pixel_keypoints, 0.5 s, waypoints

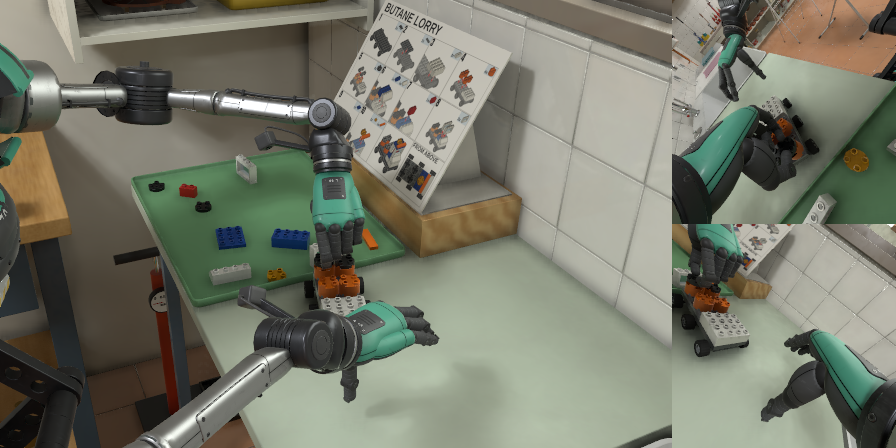R 57 174 932, 20 65 74, 68 -63 37, 96, tips 15 -12 123, 21 106 124, 4 106 125, -13 107 122, -28 104 102. L -16 58 1133, -1 87 49, -9 -49 87, 8, tips 18 -30 107, 18 -62 108, 7 -44 68, -10 -42 60, -21 -40 54. Base. Camera 674, 1 -87 -49

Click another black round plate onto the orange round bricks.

R527623500r500500500 L489454502488551500490563503t500498498i501504498m500500500r500500500l501500499
